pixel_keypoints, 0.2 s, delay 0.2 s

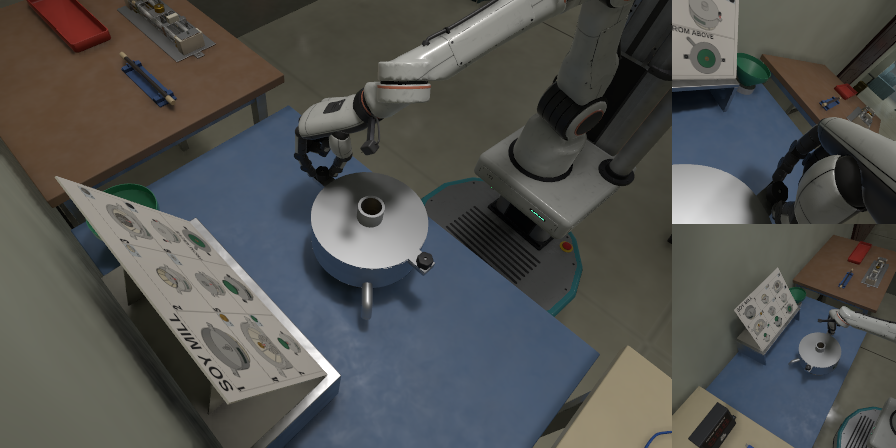R -29 -118 960, -4 56 83, -93 -33 18, 8, tips 13 46 176, 31 87 178, 9 64 99, -14 58 88, -31 57 79. Base. Camera 888, 4 -56 -83

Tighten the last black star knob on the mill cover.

R486356499490419500482415499t511498500i490502500m500500499r500500499l500500500 B500500500
